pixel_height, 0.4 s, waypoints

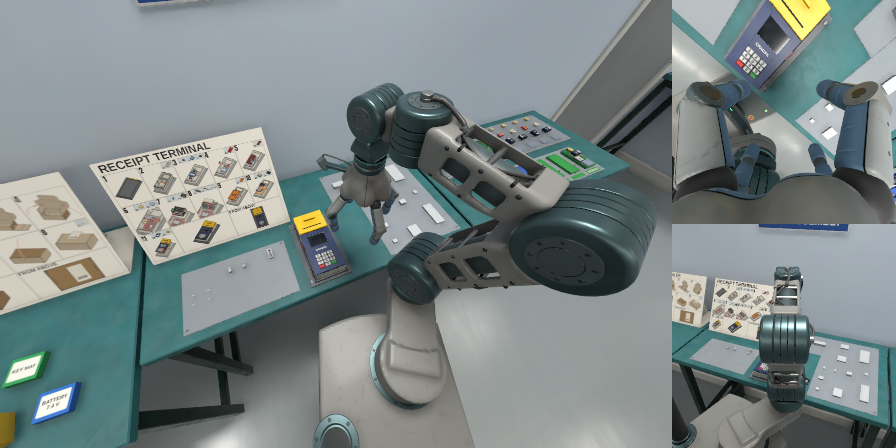R 60 452 353, -1 100 1, 92 1 39, 117, tips 0 -68 158, 68 0 157, 0 68 158, -68 0 158. Base. Camera 636, 0 81 59, 100 0 0

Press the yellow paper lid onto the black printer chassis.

R362217186499500499503t500498500i502500500m500502500r498500500 B500500500
